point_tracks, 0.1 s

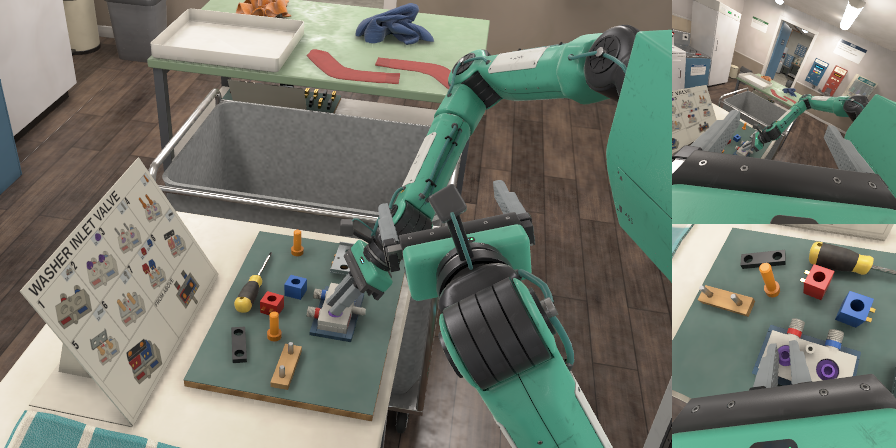R -1 154 1464, -62 72 30, -27 -56 79, 15. L 111 -19 793, -8 -51 86, 98 -20 -2, 110. Base. Camera 1028, 4 -82 -57
0: (375.0, 259.2, 1.428)
1: (337.1, 309.7, 1.450)
2: (332.3, 298.0, 1.477)
10: (469.7, 270.2, 0.691)
11: (504.5, 191.9, 0.792)
12: (380.7, 217.2, 0.795)
base: (0.000, 0.000, 0.000)

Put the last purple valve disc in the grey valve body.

0: (374.8, 260.7, 1.430)
1: (336.6, 310.3, 1.454)
2: (332.4, 300.2, 1.478)
10: (469.5, 270.2, 0.691)
11: (504.4, 191.9, 0.792)
12: (380.6, 217.1, 0.795)
